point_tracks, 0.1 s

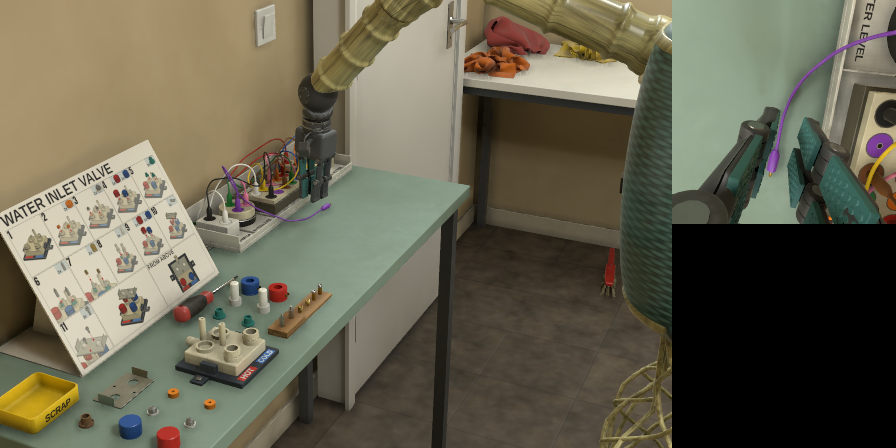R -50 -76 2221, -5 90 44, -79 -30 53, 20. Base. Camera 906, 0 -91 -41
0: (314.9, 139.3, 2.169)
1: (319.6, 191.6, 2.211)
2: (305.7, 186.6, 2.232)
base: (0.000, 0.000, 0.000)

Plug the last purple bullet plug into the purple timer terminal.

0: (315.5, 141.8, 2.181)
1: (323.4, 193.8, 2.220)
2: (308.8, 190.1, 2.241)
